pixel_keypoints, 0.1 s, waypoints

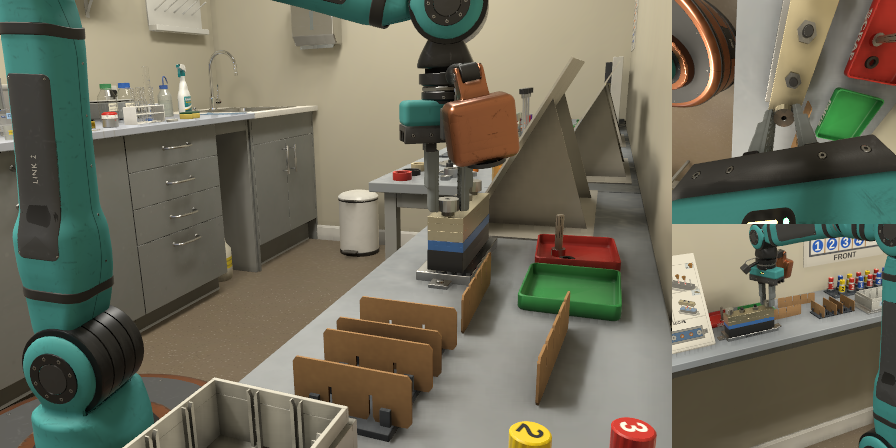R 137 -28 702, 4 97 24, 100 -4 3, 26. Camera 244, -4 -97 -24

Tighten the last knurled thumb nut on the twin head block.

R611314500596461518626466482
